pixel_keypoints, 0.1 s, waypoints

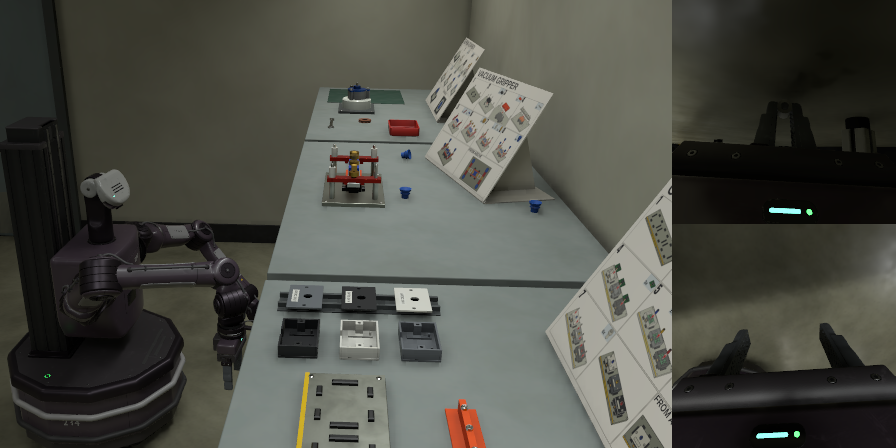R -264 389 1754, -2 93 36, -13 35 -93, 79. L -217 511 2470, 36 88 -30, 85 -18 50, 14. Base. Camera 1390, 2 -93 -36

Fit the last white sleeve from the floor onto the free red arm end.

R395663500402708500392740500 L429655497443699496436702499 B500500500
